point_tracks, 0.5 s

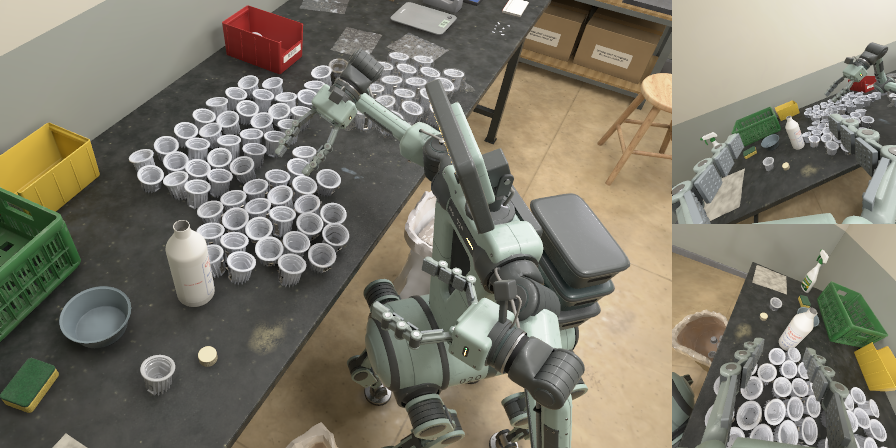R -85 -140 1257, -60 80 0, -78 -59 22, 60. L 94 89 871, -76 -44 47, 64 -46 61, 116. Camera 1140, 4 -68 -73
0: (329.1, 111.9, 1.257)
1: (309.4, 167.8, 1.248)
2: (280.4, 146.4, 1.266)
10: (470.2, 326.2, 0.814)
11: (424.5, 260.6, 0.913)
12: (370.8, 308.7, 0.829)

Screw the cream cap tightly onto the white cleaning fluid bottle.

0: (294.2, 153.9, 1.210)
1: (284.6, 214.6, 1.228)
2: (251.7, 195.8, 1.237)
10: (469.8, 326.6, 0.814)
11: (424.3, 260.9, 0.913)
12: (370.5, 309.0, 0.829)
